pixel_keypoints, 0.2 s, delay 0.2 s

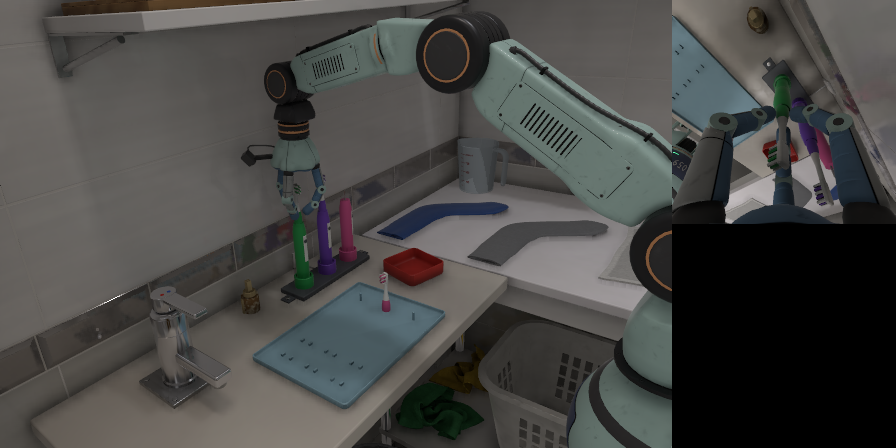R -76 -29 1066, 2 92 40, 29 -39 87, 19, tips 0 -19 146, 15 7 145, -14 7 145. Base. Camera 573, -6 -92 -39

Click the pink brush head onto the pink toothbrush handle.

R458391500456485492467469507t500493501i508506502m491506502 B500500500
